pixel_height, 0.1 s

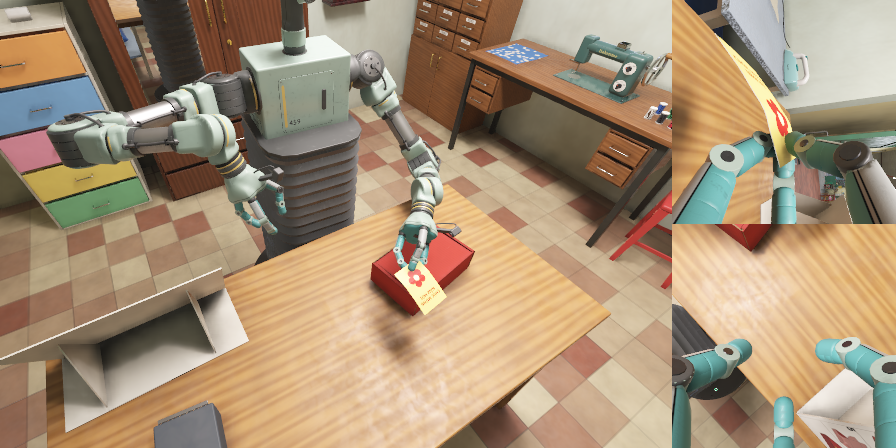R -153 596 598, 39 92 -8, -62 20 -76, 59, tips 0 -38 147, 32 19 147, -32 19 146. L 180 675 520, -29 19 -94, 22 -94 -26, 0, tips 0 8 146, 4 -1 145, -6 -4 146. Base. Camera 876, 0 71 70, 100 -1 0

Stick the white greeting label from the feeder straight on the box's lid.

R266220279500500499501t500500500i500500500m500500500 L407267203500500500532t500476484i471516473m529517474 B498530517
